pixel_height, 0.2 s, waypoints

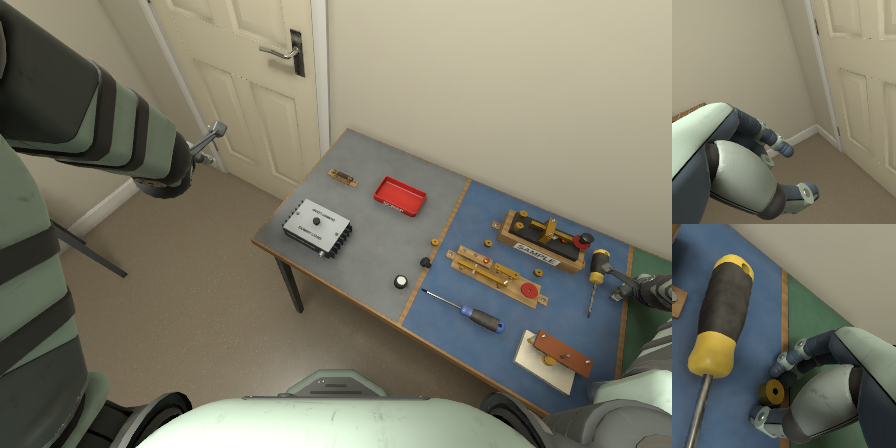R 715 734 248, 0 100 1, 88 0 47, 28, tips 13 18 105, 19 59 105, 5 60 105, -8 34 56. L -264 417 418, 19 83 53, 81 18 -56, 18, tips 13 -18 105, 13 -61 106, 6 -37 62, -9 -34 55. Base. Head 0 58. Camera 746, 0 85 53, 100 0 0

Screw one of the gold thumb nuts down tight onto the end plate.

R619293012500500500490t500505500i500495500m500495500r500500500 L198153329500500500501t500500500i500499500m500500500r500500500 E499499
